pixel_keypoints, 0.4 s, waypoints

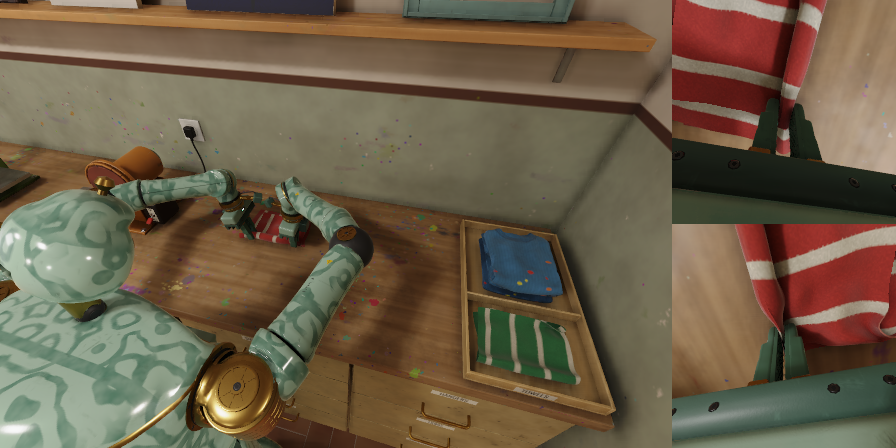R -133 58 999, -6 67 74, 27 -70 66, 5. L -276 32 1026, 27 72 64, -26 69 -67, 13. Base. Camera 738, -1 -73 -68

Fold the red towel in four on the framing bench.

R457488507458532503461520510 L399471506415516509418509502 B500500500
